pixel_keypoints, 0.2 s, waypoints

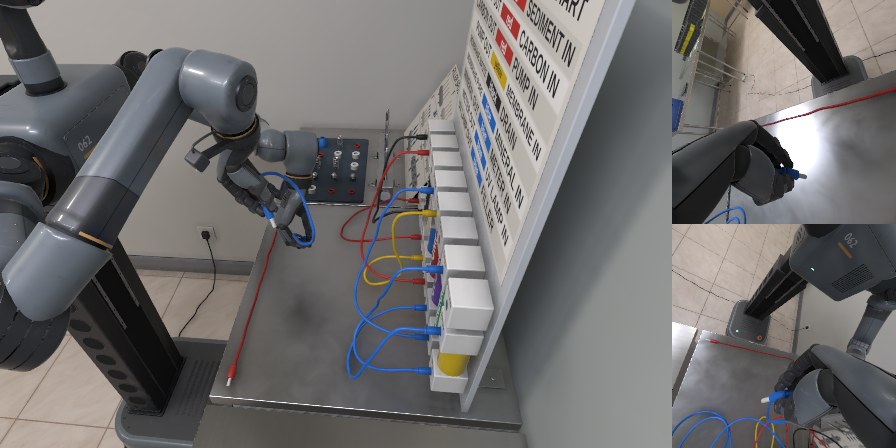R -113 -30 675, 53 67 51, -66 -4 75, 4, tips 15 38 123, 25 60 126, 6 57 124, -13 51 120. L -75 32 993, 47 72 51, 78 -61 14, 4, tips 15 -38 123, 25 -60 125, 6 -57 124, -13 -51 121. Base. Camera 791, -3 -74 -67

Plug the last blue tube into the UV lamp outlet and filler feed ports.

R378414488438491481431495473t503519493i499484494m500495498r500500499 L431460473470509457465516461t503488496i499512496m500503499r500500500 B500500500
